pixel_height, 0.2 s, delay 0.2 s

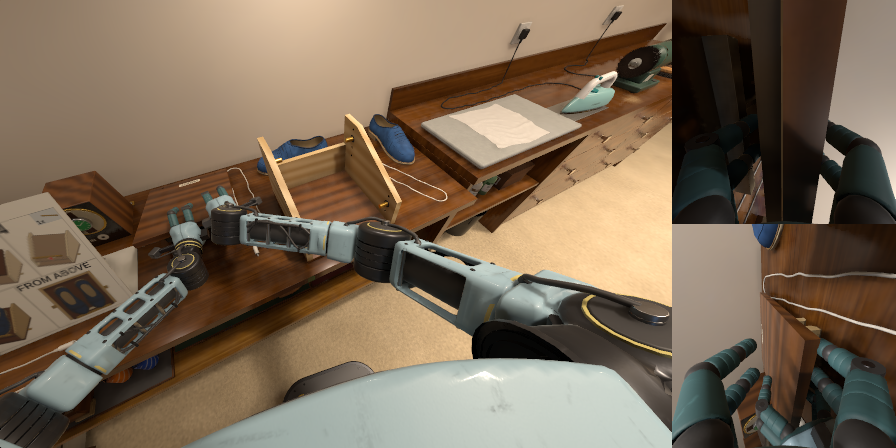R -323 482 424, -49 53 69, 31 85 -43, 56, tips 18 -36 131, 19 36 131, -19 36 132, -19 -36 131. L -436 520 416, -45 19 87, -9 -98 17, 47, tips 19 32 131, 19 -31 131, -19 -32 131, -19 32 131. Base. Camera 592, 0 80 60, 100 0 0

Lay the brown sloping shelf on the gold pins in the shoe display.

R221206110500500500485t500500500i500495500m500500499r500499500 L188216072500500500486t500491500i500507500m500508500r500493500 B500500500
